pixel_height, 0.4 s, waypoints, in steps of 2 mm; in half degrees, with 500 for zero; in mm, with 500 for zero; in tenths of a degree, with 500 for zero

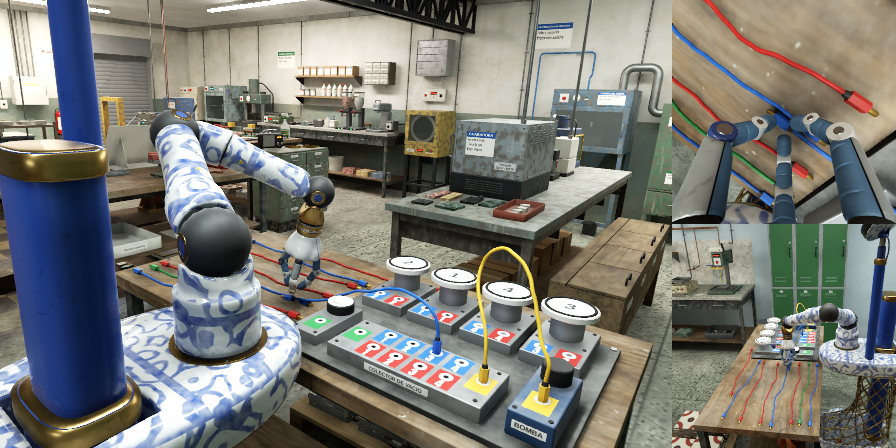R -90 458 1101, -22 96 16, 76 28 -58, 19, tips 0 -19 146, 14 8 145, -14 8 145. Base. Camera 1363, 1 26 96, 100 -3 0

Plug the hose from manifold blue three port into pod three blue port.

R293288448501490500506t500498501i503502501m497502501 B500500500
